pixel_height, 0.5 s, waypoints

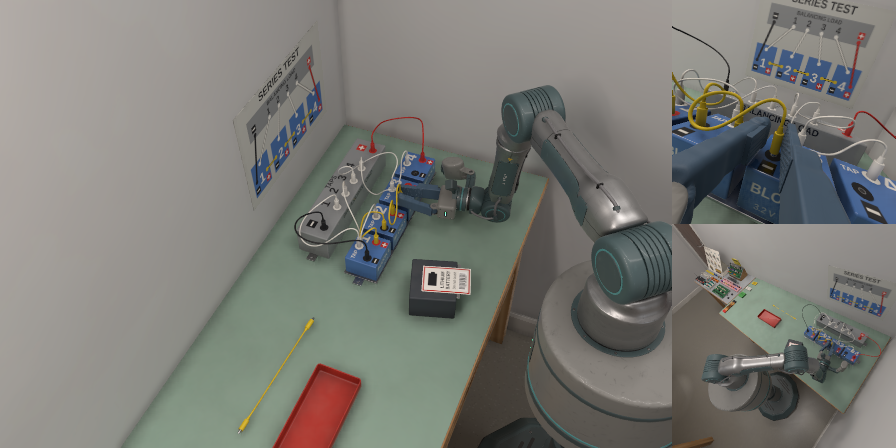R 80 1359 1305, -97 0 24, 24 0 97, 18. Camera 1447, -5 75 66, 100 7 0

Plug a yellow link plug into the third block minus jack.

R397189093488499453500
